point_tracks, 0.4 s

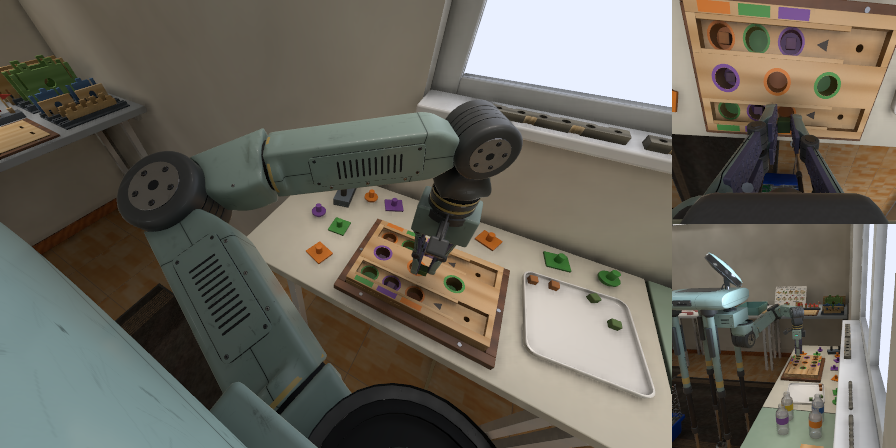R 165 70 488, 0 68 73, 90 32 -31, 15. Base. Camera 514, 0 -68 -73
0: (444.5, 215.3, 0.400)
1: (415.5, 258.0, 0.493)
2: (434.9, 265.1, 0.482)
base: (0.000, 0.000, 0.000)

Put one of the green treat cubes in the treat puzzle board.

0: (387.3, 209.0, 0.437)
1: (370.6, 250.0, 0.530)
2: (386.1, 256.3, 0.519)
